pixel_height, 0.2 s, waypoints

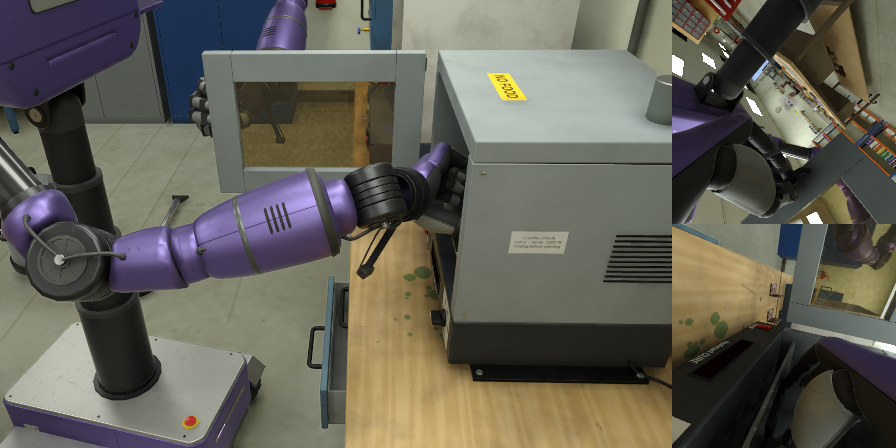R 281 600 977, 87 47 14, -14 -2 99, 70, tips 22 15 218, 26 145 219, 11 79 110, -18 75 98, -39 73 89. L -265 515 1260, 22 -18 -96, 97 -1 22, 0, tips 26 -67 217, 36 -90 218, 7 -93 219, -21 -95 212, -48 -94 191. Camera 772, -1 53 85, 100 1 0

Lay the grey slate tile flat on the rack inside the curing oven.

R479214180500500500515t504489500i500510500m500499511r500497510l502498509 L222125256500500501500t504476492i499507497m500503498r500504498l500499500
